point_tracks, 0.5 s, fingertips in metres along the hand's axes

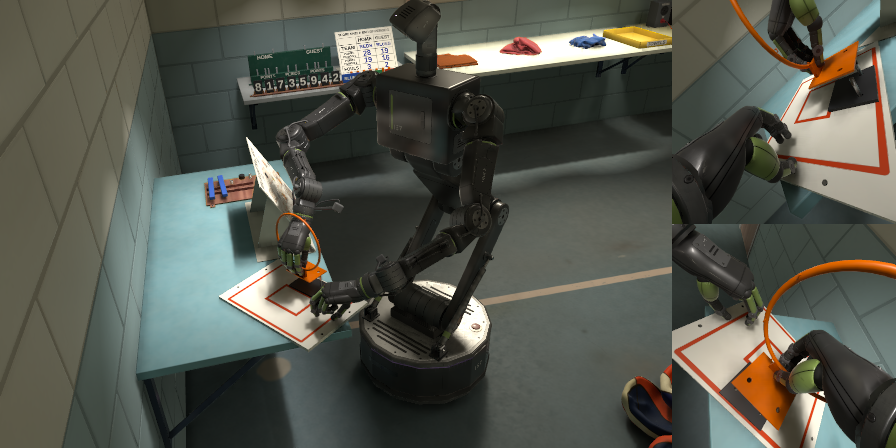R -99 126 1619, 6 86 51, -44 48 -76, 0, tips 17 42 124, 21 58 126, 5 54 125, -12 50 121, -28 52 109. L -26 241 1536, -36 79 51, 93 36 10, 30, tips 15 -24 124, 24 -69 125, 6 -70 125, -10 -40 66, -22 -39 59. Base. Camera 1724, -6 -86 -51
0: (296.2, 231.4, 1.559)
1: (302.0, 265.5, 1.627)
2: (298.5, 269.3, 1.612)
3 thumb: (0.017, 0.042, 0.124)
4 index: (0.021, 0.058, 0.126)
5 middle: (0.005, 0.054, 0.125)
6 ring: (-0.012, 0.050, 0.121)
7 little: (-0.028, 0.052, 0.109)
10: (341.3, 279.6, 1.475)
11: (333.8, 315.5, 1.538)
12: (316.5, 309.2, 1.533)
13 thumb: (0.015, -0.024, 0.124)
14 index: (0.024, -0.069, 0.125)
15 middle: (0.006, -0.070, 0.125)
16 ring: (-0.010, -0.040, 0.066)
17 little: (-0.022, -0.039, 0.059)
base: (0.000, 0.000, 0.000)

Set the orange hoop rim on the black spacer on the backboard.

0: (297.7, 233.1, 1.567)
1: (303.5, 266.8, 1.636)
2: (300.0, 270.7, 1.621)
3 thumb: (0.016, 0.080, 0.102)
4 index: (0.019, 0.034, 0.114)
5 middle: (0.005, 0.043, 0.119)
6 ring: (-0.012, 0.047, 0.119)
7 little: (-0.028, 0.053, 0.109)
10: (342.4, 282.1, 1.480)
11: (337.6, 318.7, 1.544)
12: (315.4, 310.7, 1.538)
13 thumb: (0.013, -0.010, 0.125)
17 little: (-0.021, -0.039, 0.060)
